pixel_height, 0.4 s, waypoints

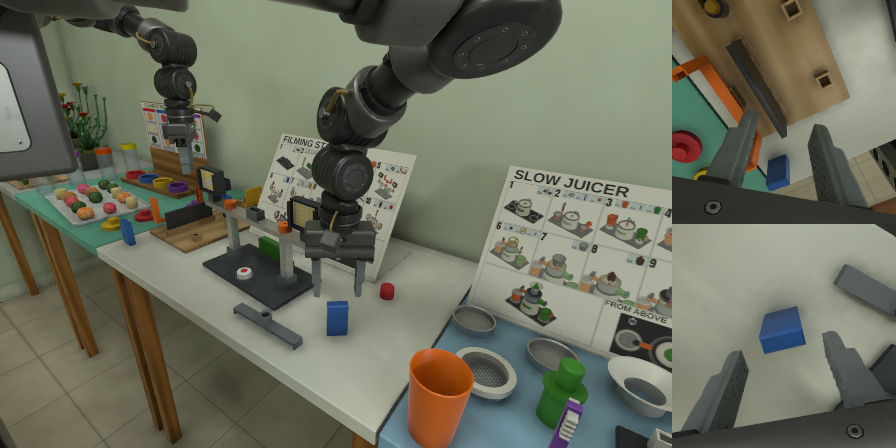R 11 348 505, 0 100 0, -100 -1 -6, 60. L -390 248 907, 0 100 0, 20 0 -98, 41. Base. Camera 448, 1 41 91, 100 -2 0

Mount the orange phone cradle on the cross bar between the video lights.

R336287100500500500500 L179188124500435501500 B500500500
